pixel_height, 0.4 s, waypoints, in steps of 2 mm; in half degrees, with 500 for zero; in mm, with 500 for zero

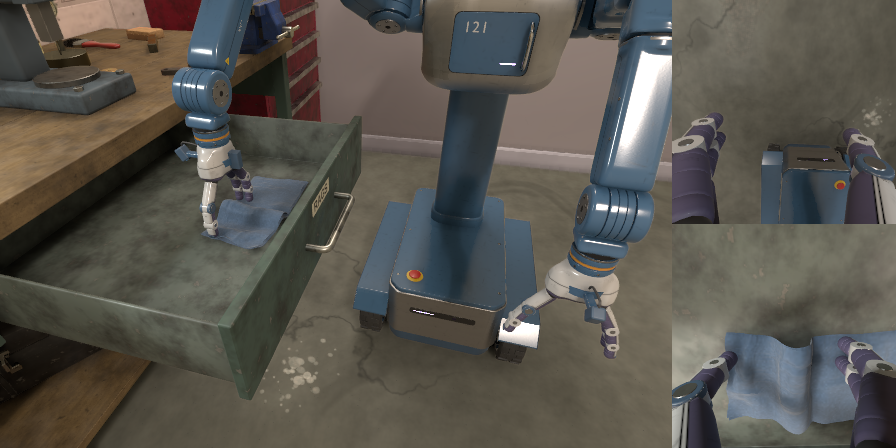R -222 440 651, 0 100 -1, 27 1 96, 110, tips 0 -61 146, 12 67 147, -12 66 147. L 351 546 427, -2 100 -5, -96 -1 30, 126, tips 0 75 145, 12 -74 147, -12 -74 147. Camera 1085, -2 59 81, 100 3 0

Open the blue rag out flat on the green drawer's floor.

R227202333500504500455t500529501i500476503m500476503 L558333270500500500500
